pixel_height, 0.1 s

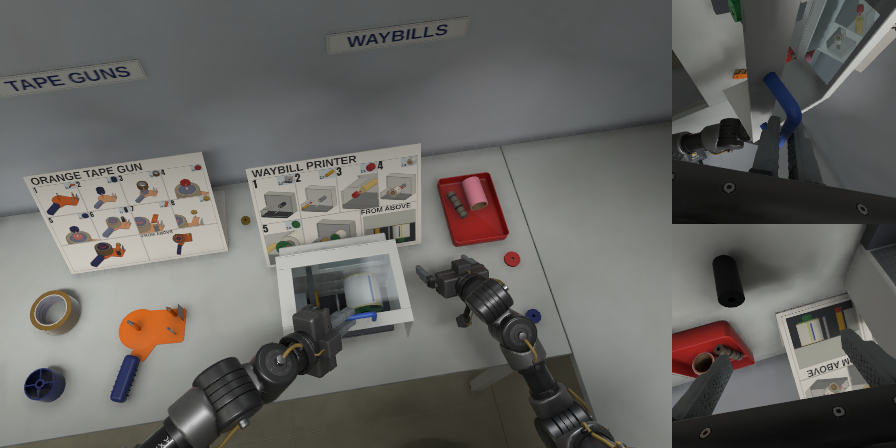R 236 1175 444, -28 71 65, -95 -13 -27, 110. L 3 936 252, 59 57 57, -11 -65 76, 10. Camera 1293, -2 90 43, 100 2 0

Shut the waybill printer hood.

R441264118 L350340311499500498497
